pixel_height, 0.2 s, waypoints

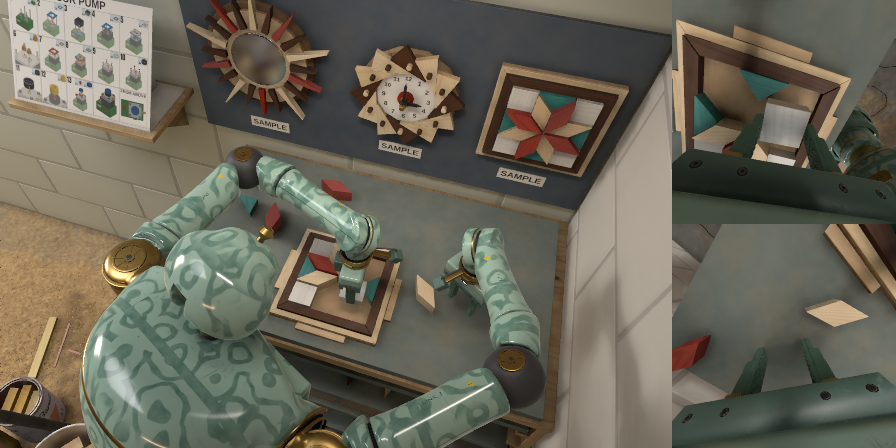R 293 1024 577, 0 100 0, -60 0 80, 47. L 49 1028 615, -1 100 0, -25 0 -97, 54. Base. Camera 1136, 1 79 61, 100 -1 0

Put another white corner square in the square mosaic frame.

R461300112 L355298095500507499490 B500500500
